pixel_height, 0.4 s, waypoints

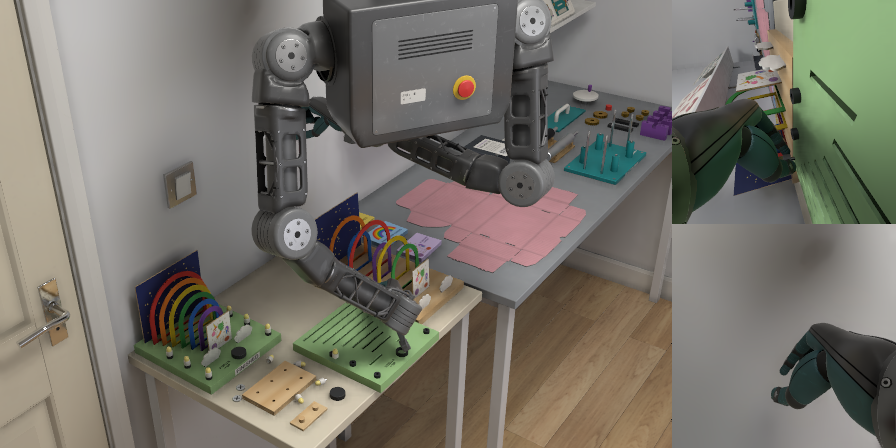R -119 841 1910, -74 61 27, -44 -75 49, 11, tips 15 29 124, 15 65 126, 6 44 74, -10 40 66. L 47 1203 1700, -67 49 55, -61 5 -79, 3, tips 15 -33 124, 16 -57 125, 6 -45 63, -10 -42 56. Base. Camera 1244, -1 50 87, 100 3 0

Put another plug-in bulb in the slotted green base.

R294127403500500500501t500500500i500500500m500500500r500500499 L368302039500500500497t500491497i501508497m500500500r500500500 B500500500
